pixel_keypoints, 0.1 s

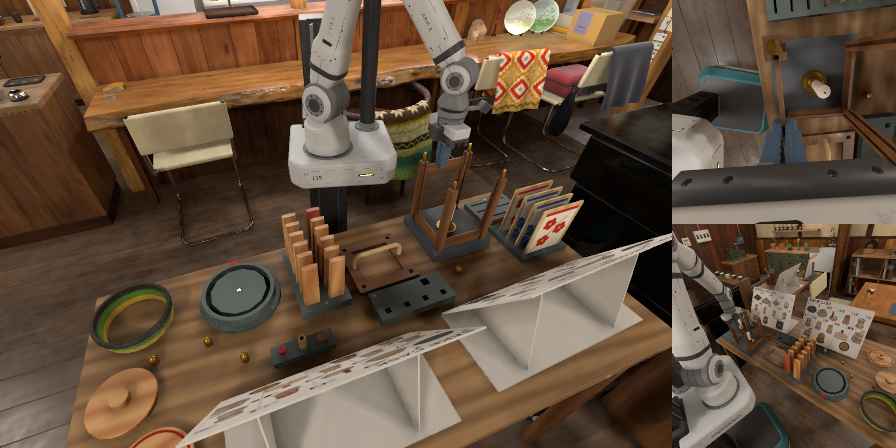R 285 -167 896, 2 75 67, 32 62 -71, 3. Base. Camera 693, -2 -74 -67

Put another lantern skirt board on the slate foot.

R608365531598421531604429525 B500500500
